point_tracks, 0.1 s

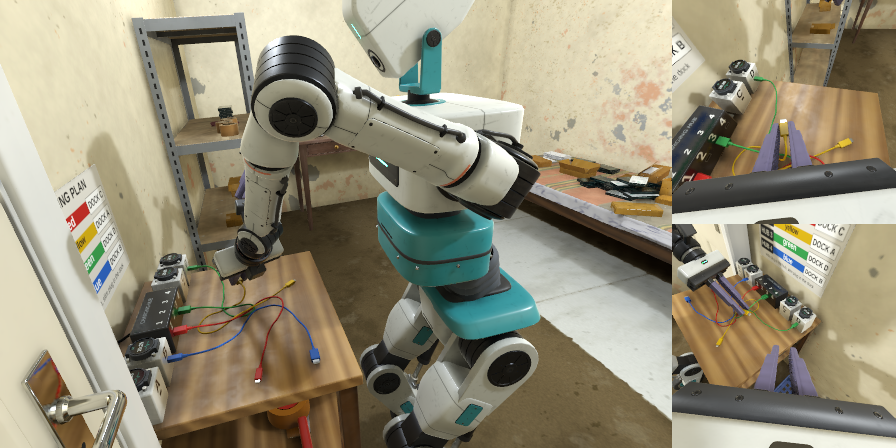R -260 -80 1016, -33 91 -24, -84 -17 52, 19. L -227 123 839, -37 42 82, 80 -30 52, 16. Base. Camera 511, -7 -91 -41
0: (259.0, 157.3, 1.044)
1: (247.6, 195.4, 1.006)
2: (237.7, 193.6, 1.026)
10: (246.0, 258.3, 0.740)
11: (244.3, 273.2, 0.849)
12: (229.8, 279.0, 0.830)
base: (0.000, 0.000, 0.000)

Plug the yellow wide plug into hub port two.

0: (259.0, 157.5, 1.044)
1: (247.6, 195.5, 1.006)
2: (237.8, 193.7, 1.026)
10: (247.0, 259.2, 0.739)
11: (238.3, 276.8, 0.839)
12: (230.5, 280.5, 0.827)
